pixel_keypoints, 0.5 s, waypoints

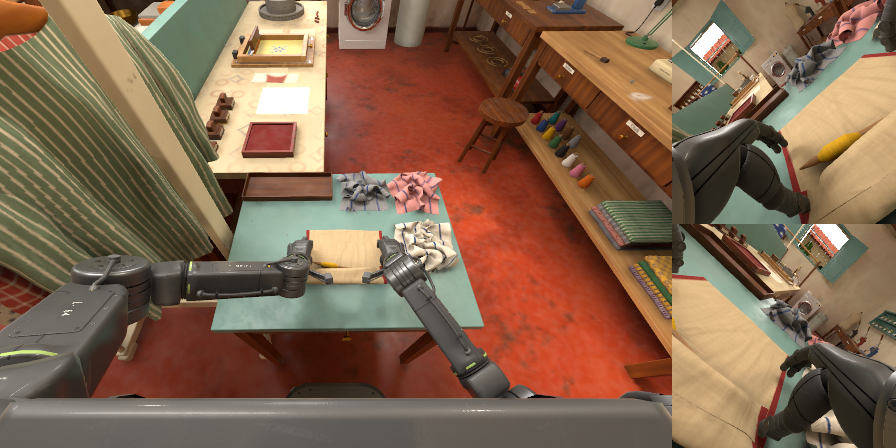R 134 99 763, 0 43 90, 0 -90 43, 64, tips 12 1 105, 20 77 105, 5 77 105, -8 34 55, -18 33 50. L -81 100 761, 0 43 90, 0 90 -43, 63, tips 12 -1 105, 20 -77 105, 6 -77 105, -8 -34 56, -18 -32 50. Base. Head 0 54. Camera 1500, 0 -58 -81

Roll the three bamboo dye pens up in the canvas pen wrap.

R552522510546568507543523511i500500500m500501500r500500499l501500499 L467523511471569507473524511t500500500i500500500m500500500r500500500l500500500 B500500500 E501500
